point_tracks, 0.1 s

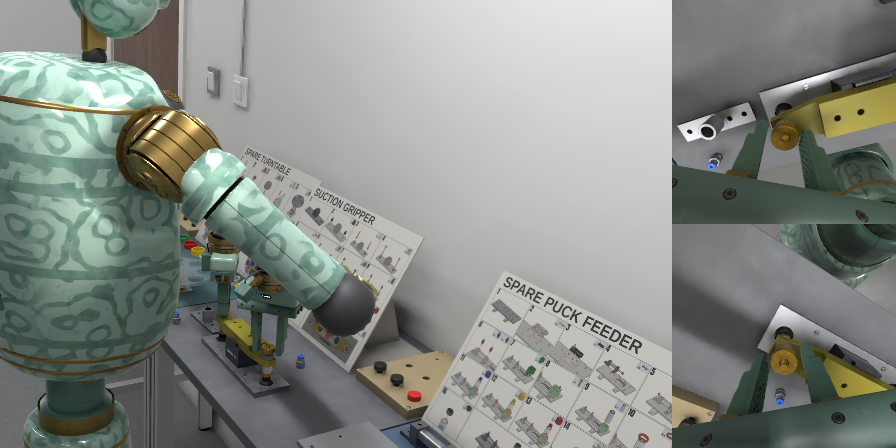R -124 222 1466, -7 95 30, -96 -15 25, 34. L -227 165 1627, -7 95 30, 3 30 -95, 34. Base. Camera 741, 7 -95 -30
0: (270.6, 283.7, 1.430)
1: (281.3, 347.7, 1.459)
2: (253.4, 342.1, 1.473)
10: (224.6, 248.5, 1.592)
11: (221.4, 309.7, 1.602)
12: (224.2, 299.3, 1.653)
base: (0.000, 0.000, 0.000)

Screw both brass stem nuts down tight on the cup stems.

0: (270.2, 283.9, 1.430)
1: (282.1, 344.4, 1.473)
2: (252.5, 345.7, 1.460)
10: (224.4, 248.4, 1.591)
11: (227.9, 309.3, 1.604)
12: (217.3, 299.5, 1.648)
